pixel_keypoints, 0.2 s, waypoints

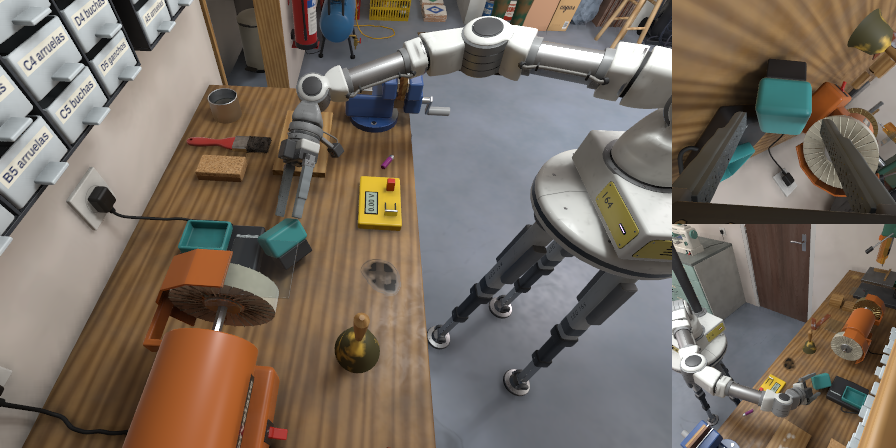R -94 -25 697, -20 98 -6, 50 5 -86, 76. Camera 627, 0 -60 -80

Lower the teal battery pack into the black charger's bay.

R462413499
